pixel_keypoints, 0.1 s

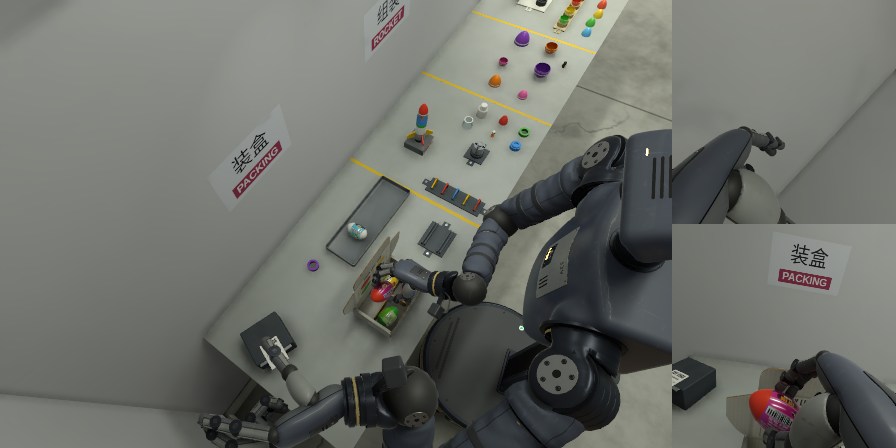R 124 168 1025, -49 51 71, -63 -77 12, 40, tips 15 19 124, 24 74 125, 6 75 125, -10 43 56, -22 41 51. L -124 205 521, -85 -41 32, 52 -66 54, 96, tips 15 12 123, 23 -106 124, 6 -106 125, -10 -40 66, -22 -39 60. Camera 2030, -9 -45 -89

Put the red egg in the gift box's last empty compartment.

R572580558548614554539593554t501510498i499496499m500495499r500500500l501500500 L481811502431677502374793502t500500500i499500500m500500500r500500500l500500500
